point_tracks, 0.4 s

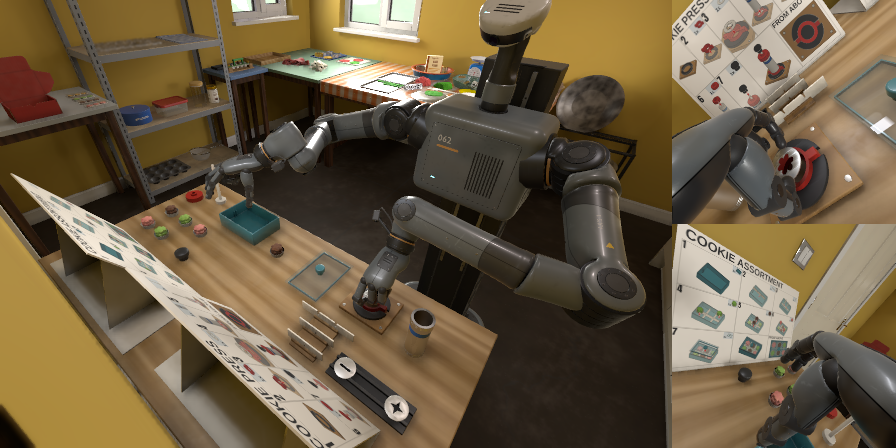R -282 -70 854, -33 82 47, -94 -26 -21, 86, tips 16 -5 124, 28 97 125, 6 98 125, -13 40 67. L 89 175 764, -2 80 61, 62 -47 63, 22, tips 17 -19 108, 26 -72 110, 6 -45 65, -13 -43 58. Base. Camera 647, 2 -79 -62
0: (237.3, 155.0, 0.798)
1: (248.7, 202.0, 0.865)
2: (208.5, 191.0, 0.843)
3: (0.016, -0.005, 0.124)
4: (0.028, 0.097, 0.125)
5: (0.006, 0.098, 0.125)
6: (-0.013, 0.040, 0.067)
10: (377.0, 260.1, 0.691)
11: (377.0, 291.4, 0.777)
12: (367.2, 302.3, 0.751)
13: (0.017, -0.019, 0.108)
14: (0.026, -0.072, 0.110)
15: (0.006, -0.045, 0.065)
16: (-0.013, -0.043, 0.058)
base: (0.000, 0.000, 0.000)

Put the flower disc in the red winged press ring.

0: (237.3, 155.1, 0.798)
1: (248.8, 202.0, 0.865)
2: (208.4, 191.0, 0.842)
3: (0.017, -0.006, 0.124)
6: (-0.013, 0.040, 0.066)
10: (376.5, 263.3, 0.697)
11: (374.8, 295.9, 0.778)
12: (368.5, 302.8, 0.761)
13: (0.018, -0.023, 0.107)
14: (0.026, -0.067, 0.108)
